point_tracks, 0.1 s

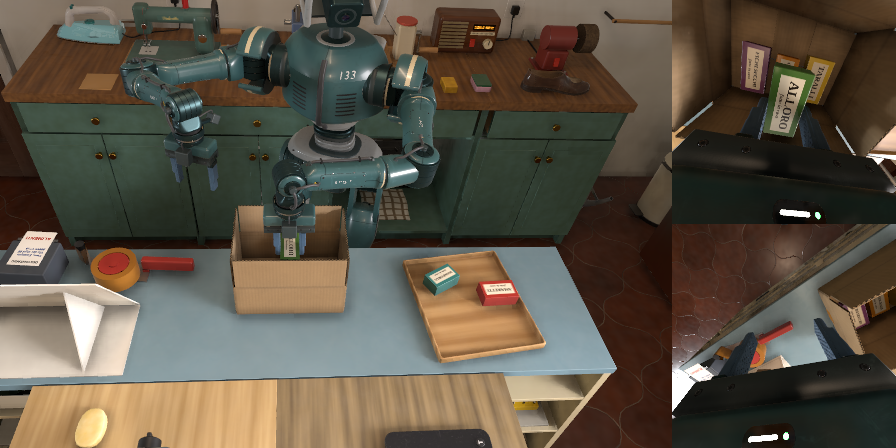R -338 -106 1256, -6 72 69, 96 24 -16, 80. L -107 57 1201, -5 72 69, 100 -1 8, 43. Base. Camera 1056, 6 -72 -69
0: (188.9, 138.3, 1.172)
1: (177.0, 174.8, 1.264)
2: (214.6, 184.1, 1.247)
10: (288.3, 209.2, 1.118)
11: (302.4, 247.2, 1.203)
12: (275.2, 247.6, 1.198)
base: (0.000, 0.000, 0.000)

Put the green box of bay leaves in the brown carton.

0: (188.7, 138.3, 1.172)
1: (176.8, 174.8, 1.264)
2: (214.5, 184.1, 1.247)
10: (288.8, 227.3, 1.155)
11: (299.8, 263.1, 1.240)
12: (278.7, 263.4, 1.236)
